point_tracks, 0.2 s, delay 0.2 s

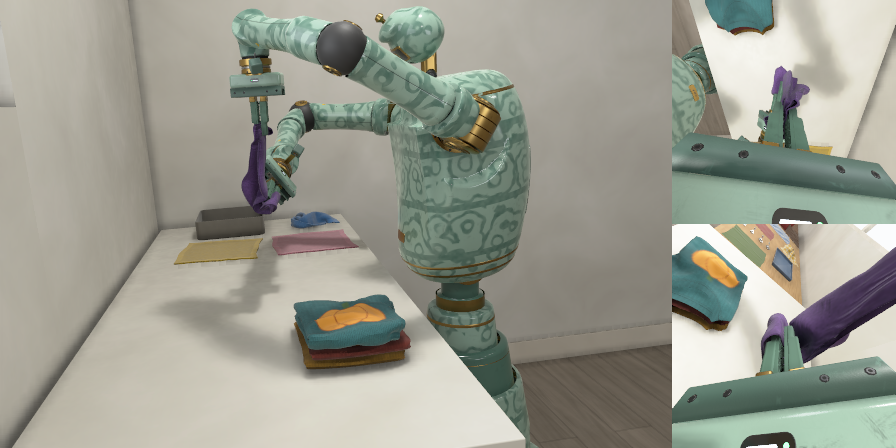R -154 -57 1320, -6 52 -85, -59 -71 -39, 3. L -165 -207 1270, 6 98 21, -99 3 11, 5. Base. Camera 1282, -6 -97 -22
0: (275.5, 174.6, 1.422)
1: (271.0, 201.7, 1.324)
2: (264.5, 194.3, 1.315)
10: (255.5, 73.3, 1.245)
11: (254.7, 129.6, 1.271)
12: (265.7, 129.0, 1.269)
base: (0.000, 0.000, 0.000)

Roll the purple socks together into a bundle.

0: (275.6, 174.4, 1.422)
1: (271.5, 200.3, 1.323)
2: (264.1, 195.4, 1.317)
10: (255.9, 76.1, 1.246)
11: (256.2, 132.3, 1.272)
12: (265.1, 131.8, 1.270)
